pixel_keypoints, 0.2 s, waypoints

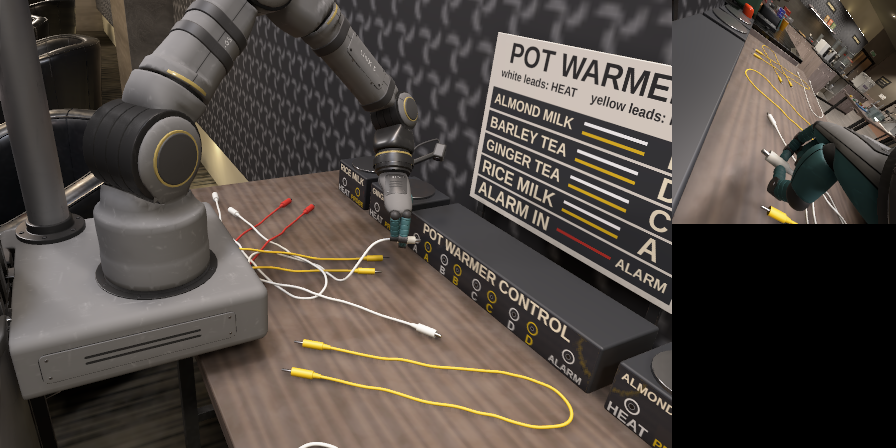R 106 33 864, 6 90 43, -12 44 -89, 1, tips 15 28 90, 16 46 92, 6 38 53. Base. Camera 1301, 5 -89 -45

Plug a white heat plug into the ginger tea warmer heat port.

R538402564539496559541503565t502516491i503485490m500500500 B500500500
